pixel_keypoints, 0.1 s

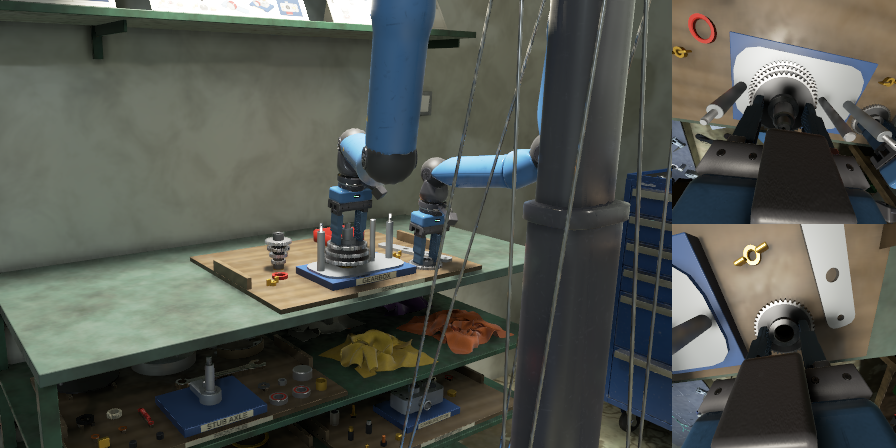R 230 86 1667, -7 95 30, 82 -12 56, 42. L 28 31 1558, -7 95 30, 82 -12 56, 56. Base. Camera 483, 1 -98 -22

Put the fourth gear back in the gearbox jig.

R594470497581539499596535496 L514446500524515501497522499 B500500500
